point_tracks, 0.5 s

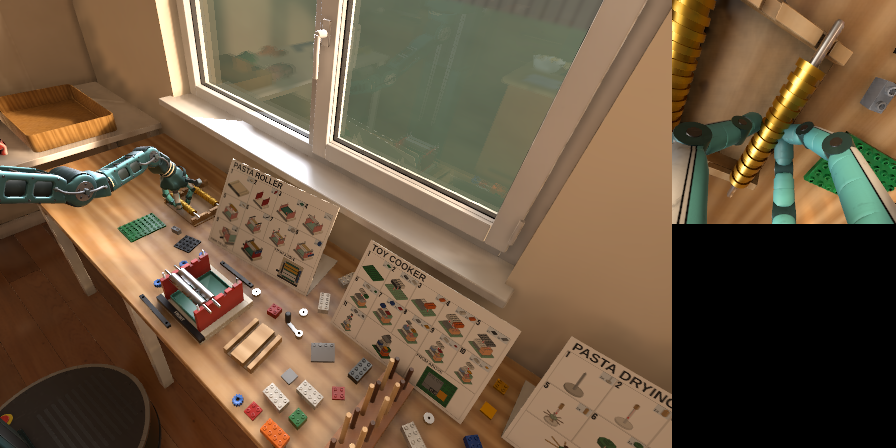R -581 -69 1354, -10 76 64, -63 45 -63, 13, tips 0 -32 152, 5 3 151, -5 3 148. Base. Camera 918, 10 -76 -64
0: (172.3, 177.2, 1.277)
1: (182.3, 202.5, 1.364)
2: (174.4, 206.2, 1.344)
3: (0.000, -0.032, 0.152)
4: (0.005, 0.003, 0.151)
5: (-0.005, 0.003, 0.148)
base: (0.000, 0.000, 0.000)

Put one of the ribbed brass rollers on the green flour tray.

0: (164.3, 174.8, 1.230)
1: (175.7, 202.2, 1.315)
2: (163.5, 204.7, 1.295)
3: (0.000, -0.001, 0.137)
4: (-0.026, -0.016, 0.120)
5: (0.021, -0.013, 0.124)
